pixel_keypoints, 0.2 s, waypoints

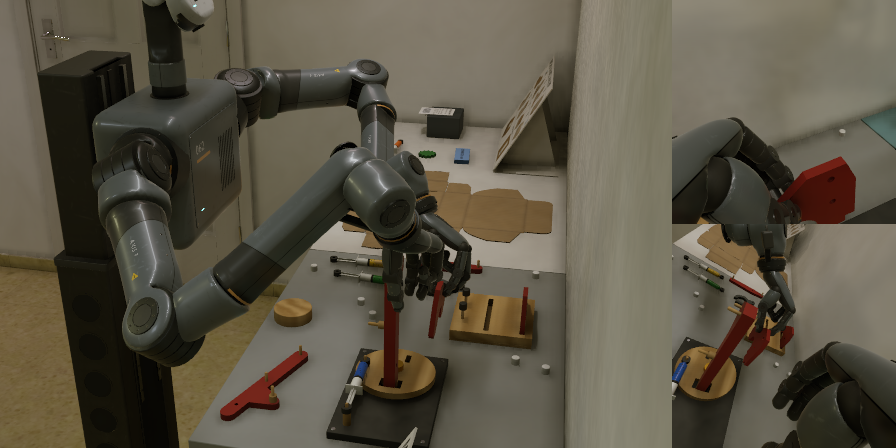R 104 103 1255, 1 91 41, 56 -34 75, 30, tips 17 23 123, 26 70 125, 6 70 124, -13 40 67. L 189 113 1528, -16 99 -5, -96 -14 23, 2, tips 17 -37 123, 24 -56 124, 6 -55 124, -14 -43 56. Base. Camera 907, -1 -91 -41

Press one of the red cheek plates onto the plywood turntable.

R571492500t500500500i500500500r500500500 L601517479581615480590619482t505468484i499517492m500516491r500500500 B500500500
